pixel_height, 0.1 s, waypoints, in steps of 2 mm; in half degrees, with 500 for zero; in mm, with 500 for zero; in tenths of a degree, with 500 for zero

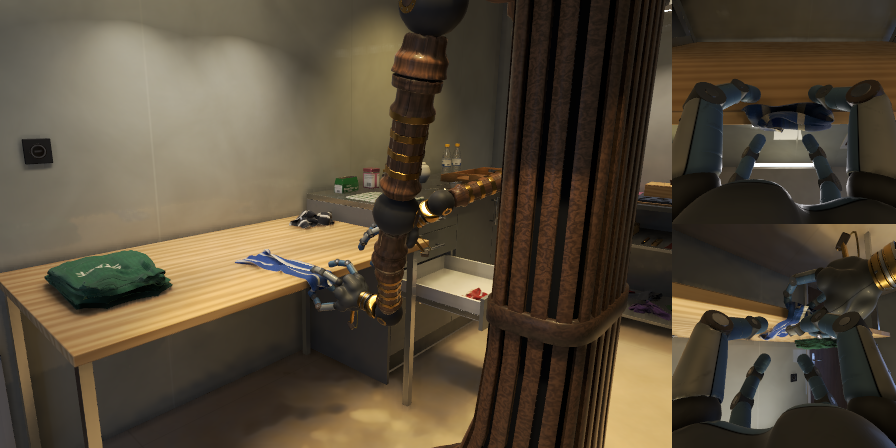R 115 439 1523, -77 61 17, -57 -56 -60, 70, tips 0 -44 179, 45 0 179, 0 45 179, -45 0 179. L -43 531 1504, -71 -12 69, -56 70 -45, 96, tips 0 59 178, 57 0 178, 0 -57 178, -57 0 178. Base. Camera 1319, 0 22 98, 100 0 0

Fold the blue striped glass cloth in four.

R370250440500501500499t500500500i500500500m500499500r500500500 L322278394499501499503t500501501i503500501m500497501r497500501 B500500500
